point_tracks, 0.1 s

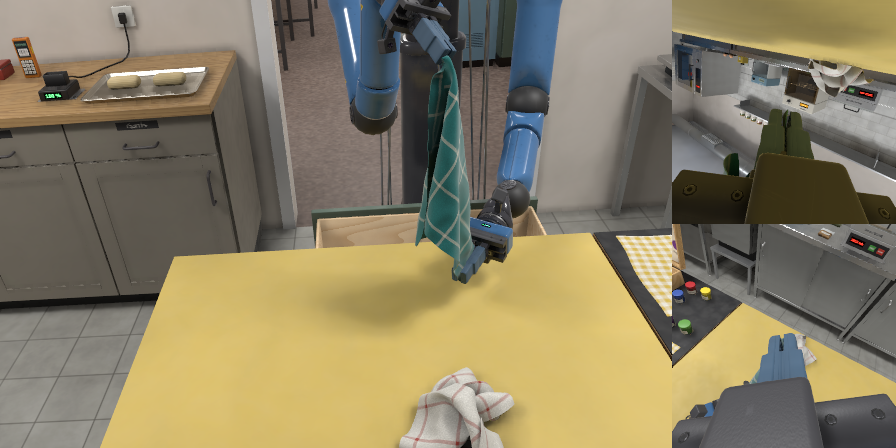R 159 -254 897, 37 78 -51, -82 1 -57, 2. L 226 88 1087, -56 62 -56, 81 27 -52, 6. Base. Camera 1547, -7 -84 -54
0: (407.5, 4.0, 0.958)
1: (447.2, 53.0, 0.903)
2: (436.5, 50.7, 0.890)
10: (488.3, 230.3, 1.154)
11: (467.3, 274.0, 1.080)
12: (453.8, 269.5, 1.094)
base: (0.000, 0.000, 0.000)

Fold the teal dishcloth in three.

0: (407.4, 4.1, 0.958)
1: (447.3, 53.1, 0.903)
2: (436.5, 50.7, 0.890)
10: (488.3, 230.3, 1.154)
11: (467.3, 273.9, 1.080)
12: (453.8, 269.5, 1.094)
